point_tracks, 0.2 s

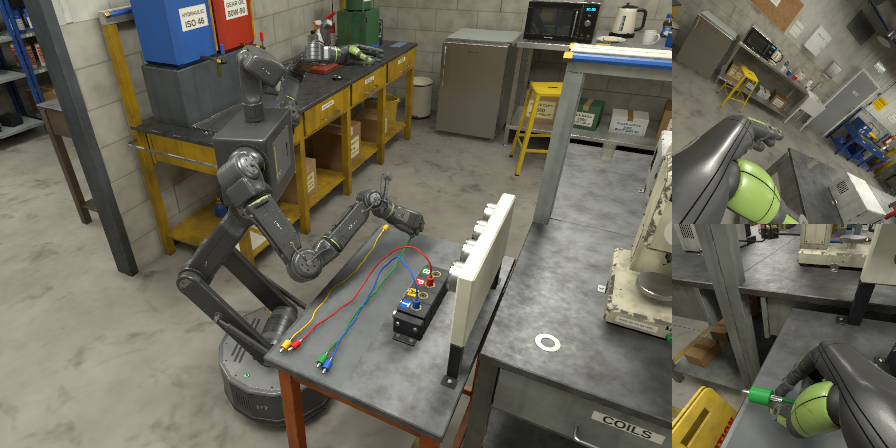R 266 11 1601, 35 39 85, 87 21 -45, 0, tips 16 37 124, 16 57 125, 7 44 67, -10 41 60, -22 40 54. L 142 -595 1706, 93 32 -18, -33 51 -79, 96, tips 15 12 123, 21 -106 124, 4 -106 125, -13 -107 122, -28 -104 102. Base. Camera 947, -3 -84 -54
0: (406.9, 211.4, 1.498)
1: (412.0, 225.6, 1.605)
2: (417.6, 226.9, 1.596)
3: (0.016, 0.037, 0.124)
4: (0.016, 0.057, 0.125)
5: (0.007, 0.044, 0.067)
6: (-0.010, 0.041, 0.060)
7: (-0.022, 0.040, 0.054)
10: (343.5, 47.2, 1.727)
11: (370.6, 59.9, 1.660)
12: (379.2, 52.1, 1.752)
13: (0.015, 0.012, 0.123)
14: (0.021, -0.106, 0.124)
15: (0.004, -0.106, 0.125)
16: (-0.013, -0.107, 0.122)
17: (-0.028, -0.104, 0.102)
base: (0.000, 0.000, 0.000)

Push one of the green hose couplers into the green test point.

0: (413.7, 197.2, 1.470)
1: (419.9, 218.6, 1.565)
2: (425.8, 219.1, 1.556)
3: (0.017, 0.042, 0.122)
4: (0.016, 0.053, 0.124)
5: (0.006, 0.044, 0.067)
7: (-0.021, 0.040, 0.054)
10: (343.6, 47.2, 1.727)
11: (370.7, 59.9, 1.660)
12: (379.2, 52.1, 1.752)
